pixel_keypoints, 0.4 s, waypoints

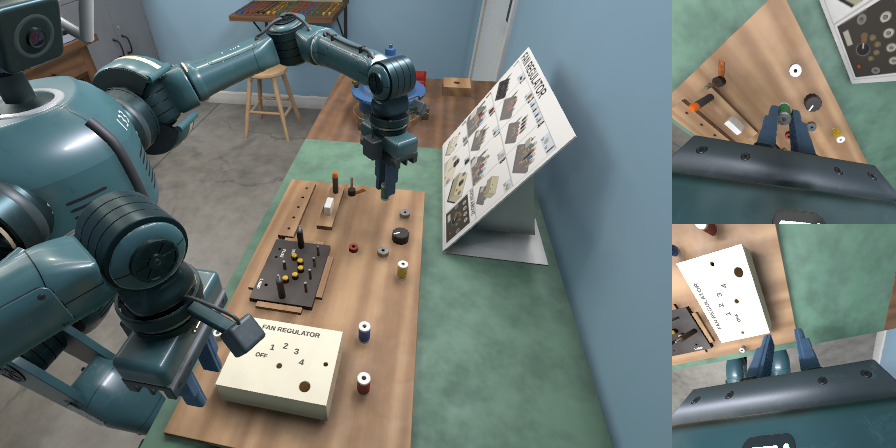R -147 170 433, 3 76 65, -20 64 -74, 30. L 96 -74 767, 3 77 64, 51 54 -67, 17. Base. Camera 548, -3 -76 -65

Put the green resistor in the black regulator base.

R333629499 L493401421500494431491481427 B500500500
